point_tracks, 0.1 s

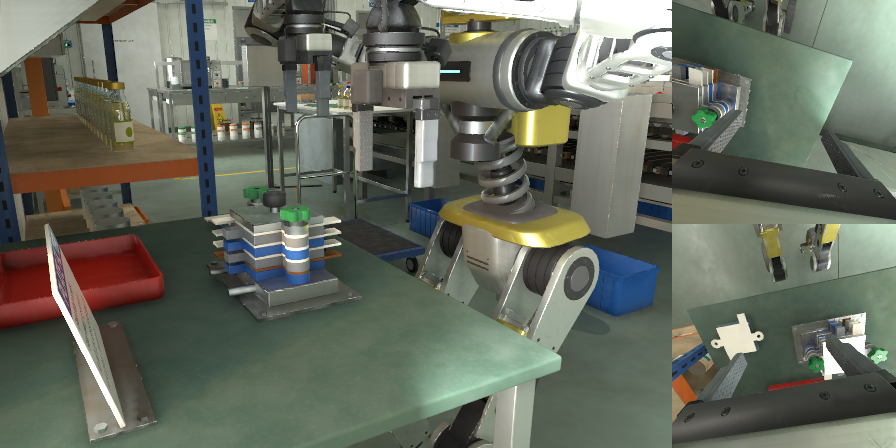R -52 -206 996, 1 96 27, 50 23 -83, 110. L 66 -66 669, 1 96 27, 50 23 -83, 110. Base. Camera 328, -1 -96 -27
0: (303.4, 34.3, 0.964)
1: (289.4, 104.1, 1.050)
2: (323.3, 108.1, 0.942)
10: (392.3, 61.7, 0.637)
11: (425.8, 175.7, 0.615)
12: (361.2, 159.5, 0.724)
base: (0.000, 0.000, 0.000)

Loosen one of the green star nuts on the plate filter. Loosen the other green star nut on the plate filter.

0: (303.4, 34.3, 0.964)
1: (289.9, 104.0, 1.051)
2: (322.7, 108.1, 0.941)
10: (392.5, 61.5, 0.637)
11: (425.2, 175.6, 0.615)
12: (362.1, 159.2, 0.724)
